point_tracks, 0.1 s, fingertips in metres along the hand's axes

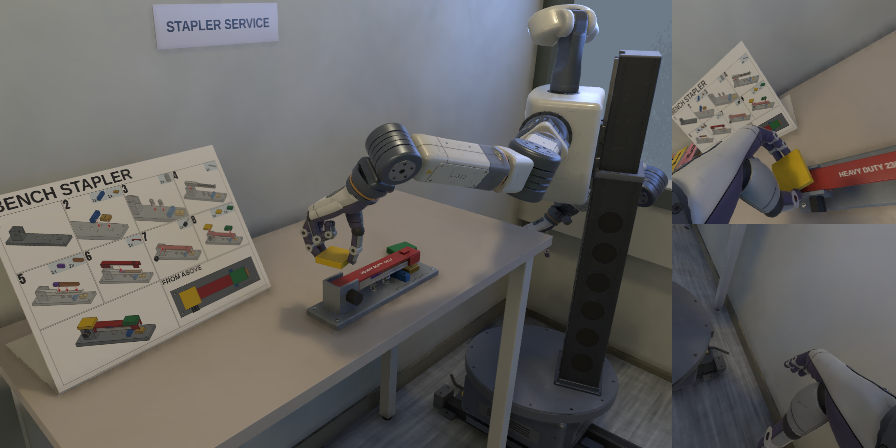R 710 106 2055, 0 93 38, -98 -7 16, 96, tips 15 -12 123, 21 106 124, 4 106 125, -13 107 122, -28 104 102. L -2 49 976, -1 92 39, 89 19 -42, 47, tips 15 -15 124, 24 -77 126, 7 -77 125, -10 -43 56, -22 -42 51. Base. Camera 1339, 0 -93 -38
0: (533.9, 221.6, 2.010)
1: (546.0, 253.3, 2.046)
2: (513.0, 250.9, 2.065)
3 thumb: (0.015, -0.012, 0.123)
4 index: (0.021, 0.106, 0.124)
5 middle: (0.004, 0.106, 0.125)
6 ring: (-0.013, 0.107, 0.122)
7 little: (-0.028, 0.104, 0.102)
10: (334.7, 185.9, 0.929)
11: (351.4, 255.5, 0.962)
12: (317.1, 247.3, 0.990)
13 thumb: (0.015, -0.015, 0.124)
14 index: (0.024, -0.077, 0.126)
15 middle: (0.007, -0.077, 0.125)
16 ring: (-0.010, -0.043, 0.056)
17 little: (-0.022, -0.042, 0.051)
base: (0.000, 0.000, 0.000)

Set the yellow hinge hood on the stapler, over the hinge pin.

0: (533.9, 221.6, 2.010)
1: (546.0, 253.3, 2.046)
2: (513.0, 250.9, 2.064)
10: (339.3, 194.2, 0.936)
11: (350.5, 263.0, 0.969)
12: (327.0, 254.4, 0.999)
13 thumb: (0.016, -0.030, 0.122)
14 index: (0.023, -0.068, 0.125)
15 middle: (0.006, -0.070, 0.123)
16 ring: (-0.010, -0.044, 0.056)
